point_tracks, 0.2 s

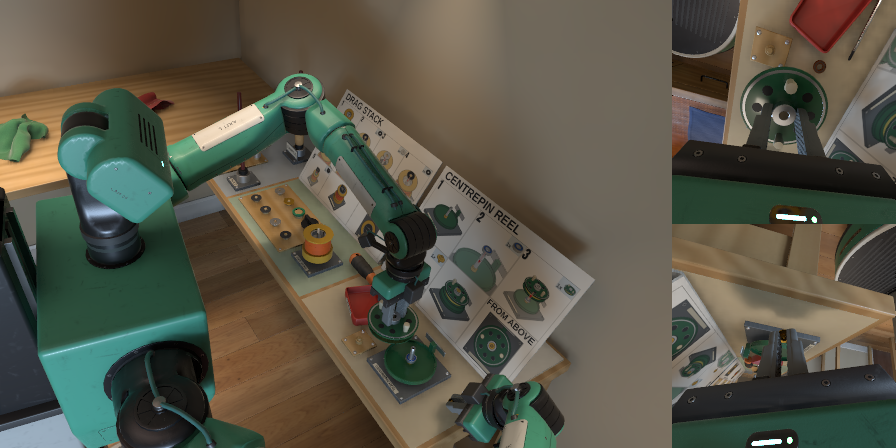R 226 338 1036, -38 23 90, -64 64 -43, 8. L 116 180 1097, -7 77 63, 78 -35 51, 27. Base. Camera 949, 6 -77 -63
0: (495.6, 407.2, 0.928)
1: (458.9, 396.7, 1.042)
2: (451.0, 408.2, 1.030)
10: (401.9, 270.4, 1.021)
11: (401.9, 308.3, 1.109)
12: (384.5, 318.7, 1.085)
base: (0.000, 0.000, 0.000)

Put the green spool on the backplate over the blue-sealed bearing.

0: (495.6, 407.1, 0.928)
1: (457.8, 398.2, 1.040)
2: (452.1, 406.5, 1.031)
10: (420.9, 283.3, 1.000)
11: (414.4, 323.8, 1.082)
12: (407.3, 328.6, 1.071)
